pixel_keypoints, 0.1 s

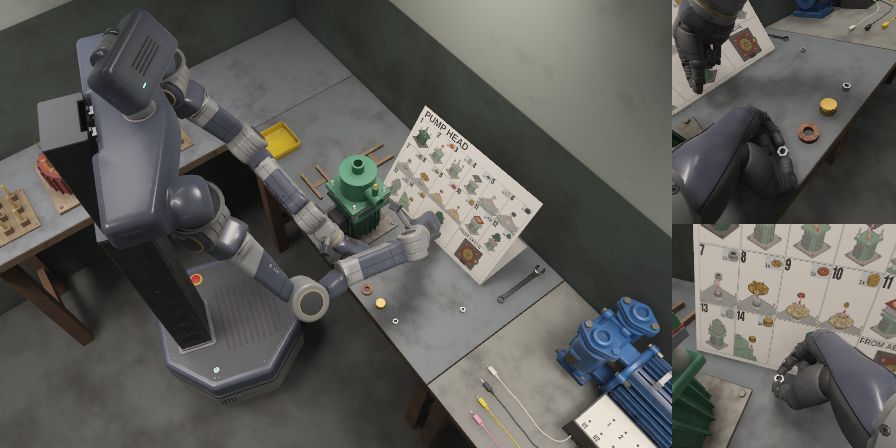R 219 1 1647, -26 8 96, 83 -50 27, 2, tips 15 35 124, 16 59 126, 6 45 64, -10 42 57, -22 41 51. L 64 151 1620, 8 83 54, -99 12 -4, 7, tips 17 -31 107, 18 -63 108, 6 -43 74, -10 -40 66, -22 -39 60. Base. Camera 1466, -3 -52 -86

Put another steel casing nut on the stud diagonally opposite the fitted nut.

R593494500573501501577497499t501507498i501492497m500500500r500500500l500500500 L519528502518580502525579502t500499500i501505500m500499500r500499500l501500500 B500500500
